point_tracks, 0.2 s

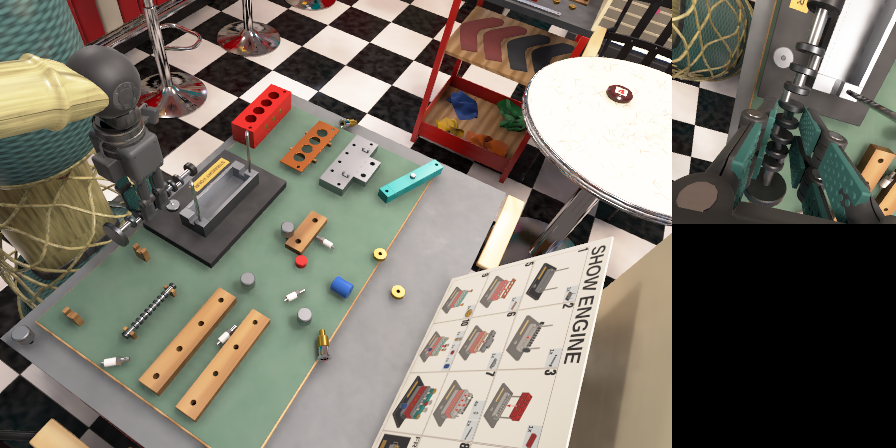R -315 -40 746, -10 59 80, 86 45 -23, 23. Base. Camera 724, 10 -59 -80
0: (126.2, 146.1, 0.650)
1: (135.6, 193.1, 0.751)
2: (155.6, 204.6, 0.741)
base: (0.000, 0.000, 0.000)

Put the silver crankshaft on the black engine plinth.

0: (152.2, 123.5, 0.678)
1: (163.4, 174.2, 0.777)
2: (172.9, 179.4, 0.772)
